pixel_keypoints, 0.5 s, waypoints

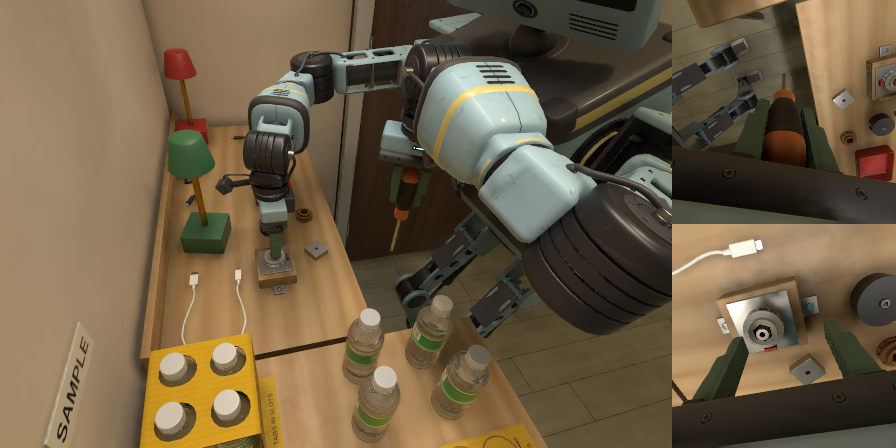R -132 30 776, -7 74 67, -25 -66 71, 75. L 119 -48 629, -7 73 67, -97 -21 12, 29. Base. Camera 631, 7 -74 -67

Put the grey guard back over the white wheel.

R431413606437499597431458595 L584362501562454498573458503 B500500500
